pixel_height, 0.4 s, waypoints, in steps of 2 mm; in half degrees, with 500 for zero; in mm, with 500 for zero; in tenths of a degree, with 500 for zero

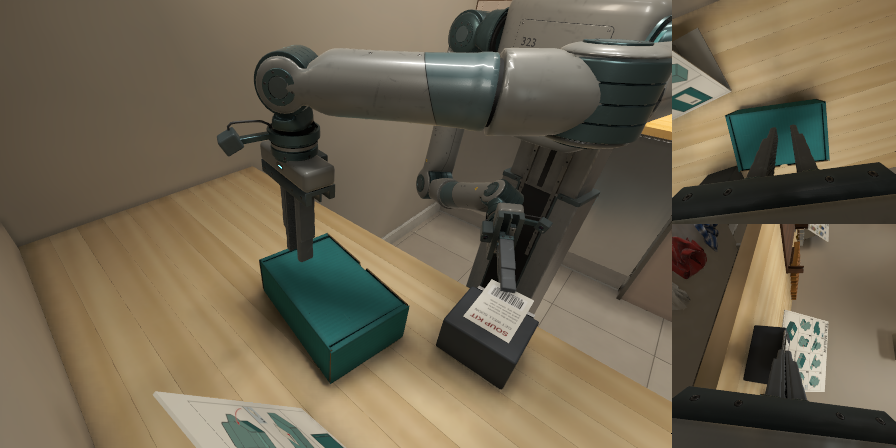R 322 442 440, -29 17 -94, -13 -98 -14, 0. L -52 352 434, 0 100 0, -58 0 81, 24. Base. Camera 1405, 1 57 82, 100 -2 0

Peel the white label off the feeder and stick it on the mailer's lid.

R515267504501500499499 L299247526 B500500500
